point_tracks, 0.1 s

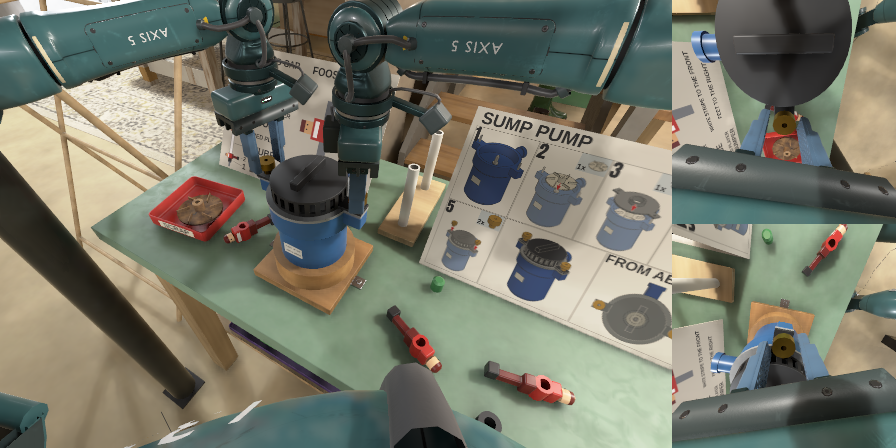R 31 -42 472, 0 70 71, -9 71 -70, 36. L -111 -104 531, 0 71 71, -70 51 -51, 36. Base. Head 11 46. Camera 523, 0 -70 -72
0: (360.9, 115.6, 0.387)
1: (357.2, 181.4, 0.492)
2: (355.3, 206.9, 0.453)
10: (253.1, 83.5, 0.446)
11: (251.5, 165.7, 0.516)
12: (279.6, 151.5, 0.545)
base: (0.000, 0.000, 0.000)
head: (0.200, 0.798)

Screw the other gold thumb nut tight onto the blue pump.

0: (361.6, 103.2, 0.377)
1: (353.9, 173.1, 0.482)
2: (360.1, 198.4, 0.443)
10: (251.0, 72.4, 0.435)
11: (252.6, 159.3, 0.503)
12: (275.8, 142.4, 0.537)
